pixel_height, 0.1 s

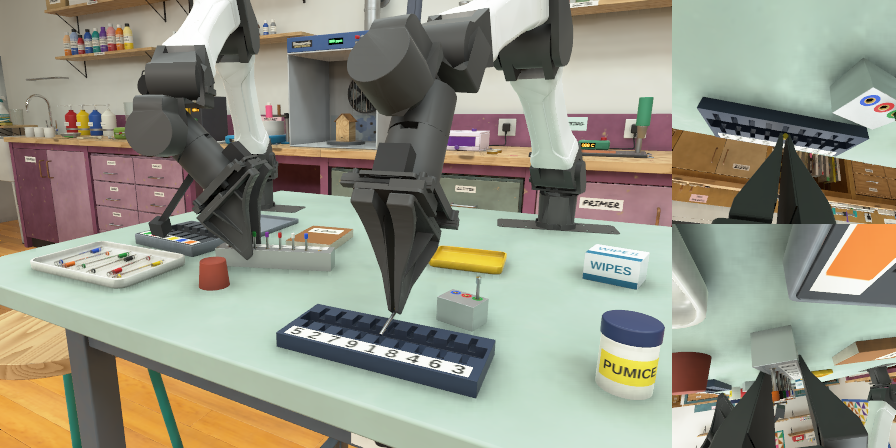R -121 182 638, 69 71 -14, 18 1 98, 30. L 56 170 418, -26 83 -50, 89 0 -47, 4. Camera 205, 0 23 97, 100 1 0

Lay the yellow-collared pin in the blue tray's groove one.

R248247023500500500490 L394303032500500500496
